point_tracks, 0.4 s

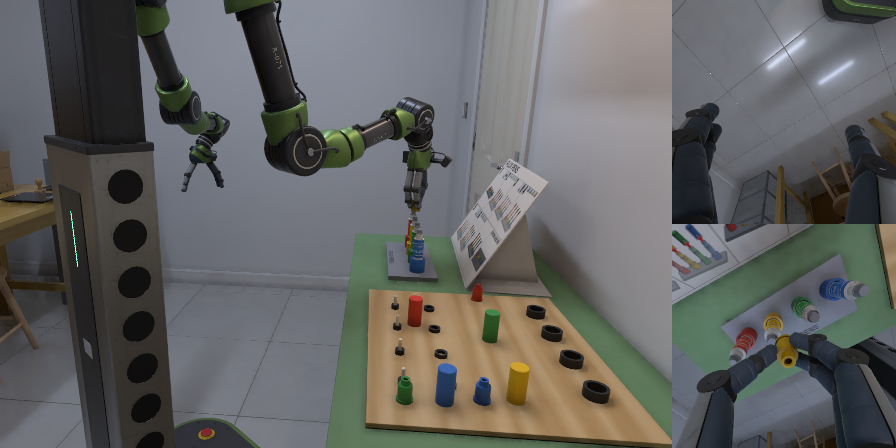R 214 -58 1258, -4 98 21, -48 16 -86, 11, tips 0 -14 144, 12 14 146, -12 14 146. L -498 -143 1768, -2 97 26, -70 17 -69, 126, tips 0 75 145, 12 -74 147, -12 -74 147. Base. Camera 433, 2 -97 -26
0: (419.2, 155.8, 1.232)
1: (417.4, 200.5, 1.271)
2: (413.6, 201.9, 1.244)
3: (0.000, -0.014, 0.144)
4: (0.012, 0.014, 0.146)
5: (-0.012, 0.014, 0.146)
10: (200.3, 152.6, 1.737)
11: (183.8, 187.1, 1.718)
12: (218.9, 182.7, 1.819)
13: (0.000, 0.075, 0.145)
14: (0.012, -0.074, 0.147)
15: (-0.012, -0.074, 0.147)
base: (0.000, 0.000, 0.000)

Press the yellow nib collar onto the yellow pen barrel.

0: (418.6, 160.2, 1.254)
1: (416.1, 204.3, 1.288)
2: (413.8, 205.3, 1.270)
3: (0.000, 0.002, 0.136)
4: (0.012, 0.000, 0.140)
5: (-0.012, 0.000, 0.140)
10: (200.2, 152.6, 1.737)
11: (183.7, 187.1, 1.718)
12: (218.9, 182.7, 1.819)
